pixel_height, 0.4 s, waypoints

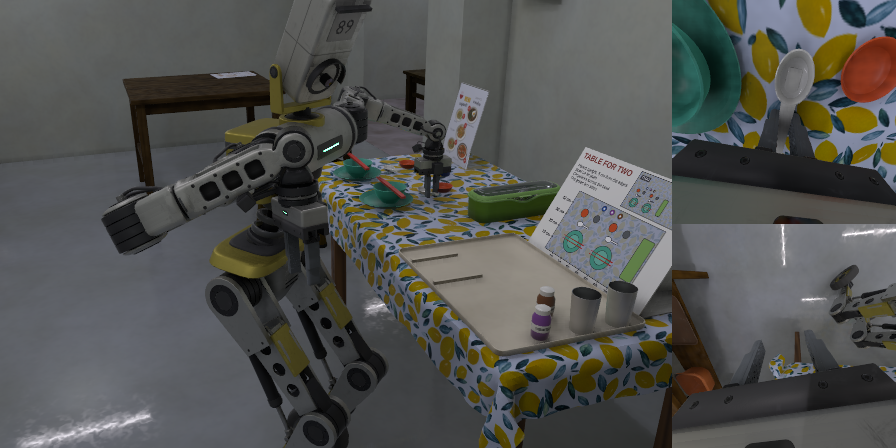R -58 467 950, 5 100 -8, -51 9 86, 56. L 305 686 1962, 0 100 0, 95 1 30, 15. Base. Camera 714, 0 37 93, 100 1 0

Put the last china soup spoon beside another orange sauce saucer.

R303270247 L430195020500500500485 B500500500
